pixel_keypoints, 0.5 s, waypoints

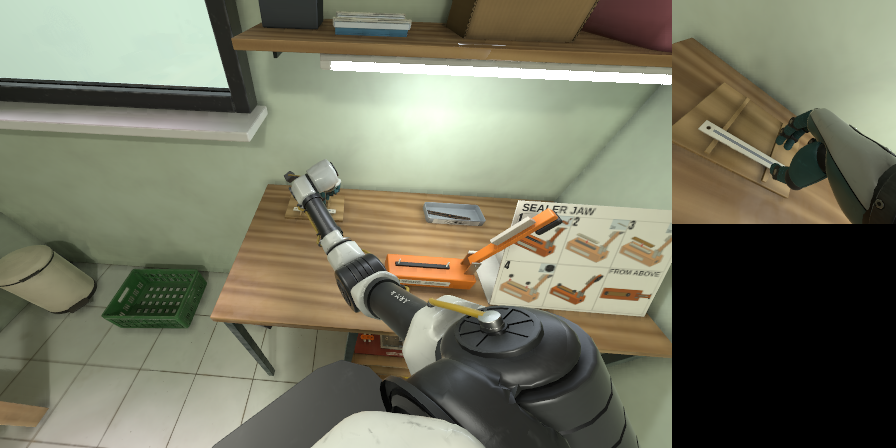R -41 -84 868, -1 65 76, 9 -75 65, 27, tips 15 26 125, 24 67 125, 6 68 125, -10 40 66, -22 39 59. Base. Head -34 45. Camera 1449, 2 -68 -73

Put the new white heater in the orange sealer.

R475425502476473498478456506t500500500i500500500m500500500r500500500l500500500 B500500500 E501500
